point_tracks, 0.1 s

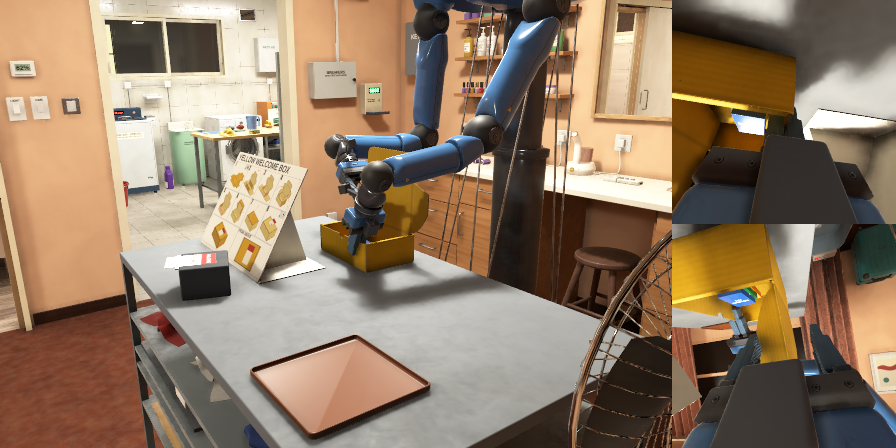R 94 -87 1552, 42 70 -58, 88 -15 46, 70. L 48 62 1376, -21 77 61, -85 16 -50, 7. Base. Camera 1316, -3 -96 -26
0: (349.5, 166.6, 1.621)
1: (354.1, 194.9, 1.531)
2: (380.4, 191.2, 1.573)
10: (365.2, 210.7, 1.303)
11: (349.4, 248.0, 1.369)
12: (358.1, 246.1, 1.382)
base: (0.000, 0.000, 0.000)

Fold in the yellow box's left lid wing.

0: (354.4, 168.2, 1.602)
1: (365.7, 196.1, 1.521)
2: (380.4, 193.9, 1.545)
10: (365.5, 210.7, 1.304)
11: (350.5, 247.8, 1.371)
12: (357.0, 246.3, 1.381)
